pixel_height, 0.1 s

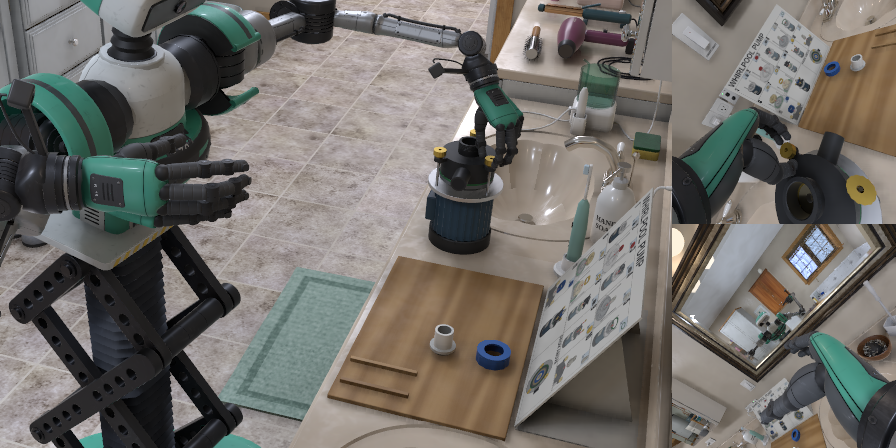R -127 492 963, 74 4 67, 67 -6 -74, 96, tips 15 -12 123, 21 106 124, 4 106 125, -13 107 122, -28 104 102. L 337 851 1703, 2 100 0, -53 1 85, 31, tips 15 -24 124, 23 -70 125, 6 -70 125, -10 -40 66, -21 -39 60. Base. Camera 1077, 2 51 86, 100 -4 0

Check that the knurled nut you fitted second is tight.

R206155585 L490156226500500500494t500496500i500504500m500504500r500500500l500500500 B500500500
